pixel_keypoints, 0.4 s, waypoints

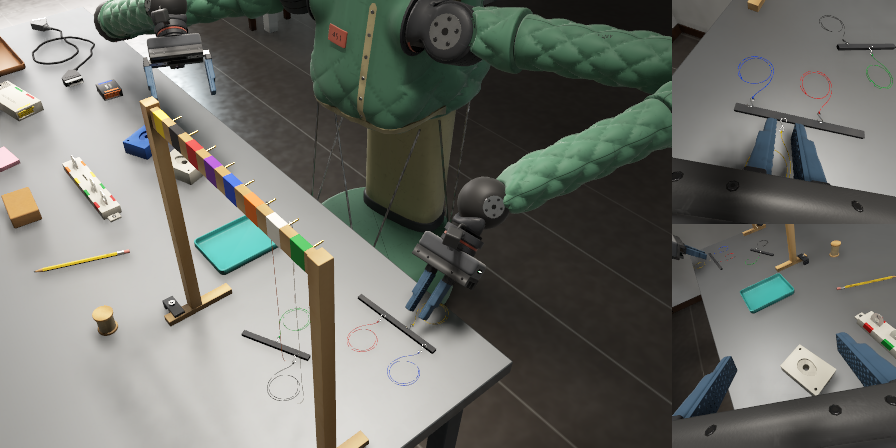R -320 -278 1374, 23 95 -21, -95 18 -25, 110. L 141 143 1108, -51 86 7, -70 -47 53, 18. Camera 1658, -1 -75 -66

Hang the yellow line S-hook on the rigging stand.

R338225500379295500317307500 L616538500572620499586635502
